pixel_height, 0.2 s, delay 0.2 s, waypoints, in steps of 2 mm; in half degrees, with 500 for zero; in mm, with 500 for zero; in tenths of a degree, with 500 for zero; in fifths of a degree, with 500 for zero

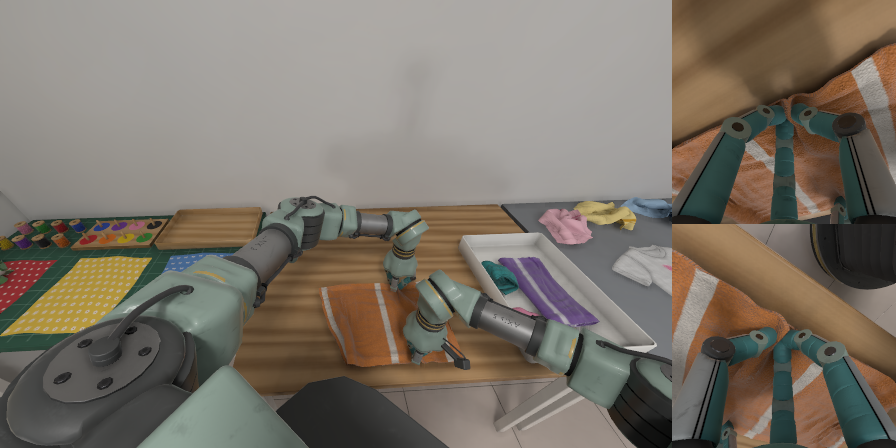R 197 642 282, 0 100 0, -100 0 -8, 2, tips 0 -16 147, 6 2 148, -3 0 148. L 181 641 481, 0 100 0, 100 0 9, 1, tips 0 16 147, 7 -2 148, -3 -1 148. Base. Head 37 39. Camera 1440, 0 63 77, 100 0 0

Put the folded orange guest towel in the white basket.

R417345414501501500515t500519490i475487481m525487480 L395279414500500501516t500481490i475512481m526514480 B500500500 E495502
